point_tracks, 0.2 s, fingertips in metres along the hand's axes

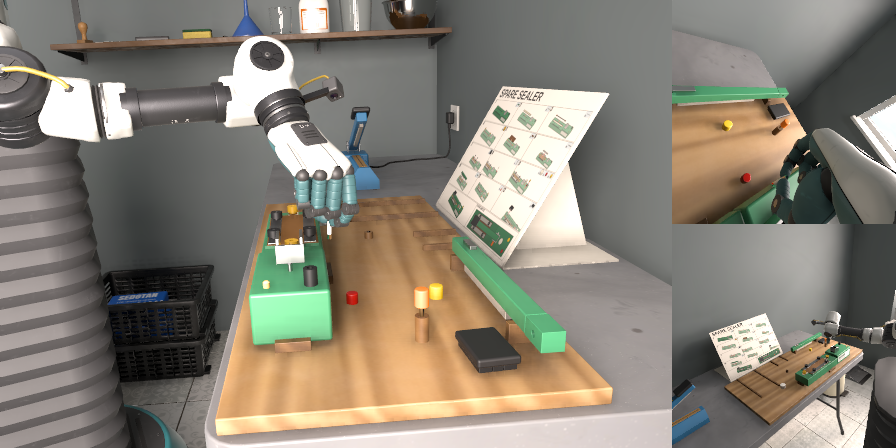R -9 7 697, 4 96 27, 63 19 -76, 0, tips 18 37 106, 20 53 108, 6 45 62, -10 43 56, -22 42 51. Base. Camera 315, -5 -96 -27
0: (323.1, 133.1, 0.664)
1: (322.9, 226.7, 0.705)
2: (332.6, 229.8, 0.689)
3 thumb: (0.018, 0.037, 0.106)
4 index: (0.020, 0.053, 0.108)
5 middle: (0.006, 0.045, 0.062)
6 ring: (-0.010, 0.043, 0.056)
7 little: (-0.022, 0.042, 0.051)
base: (0.000, 0.000, 0.000)

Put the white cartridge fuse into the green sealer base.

0: (307.1, 130.5, 0.600)
1: (308.7, 233.4, 0.641)
2: (317.5, 237.3, 0.625)
3 thumb: (0.019, 0.041, 0.104)
4 index: (0.020, 0.049, 0.105)
7 little: (-0.021, 0.041, 0.051)
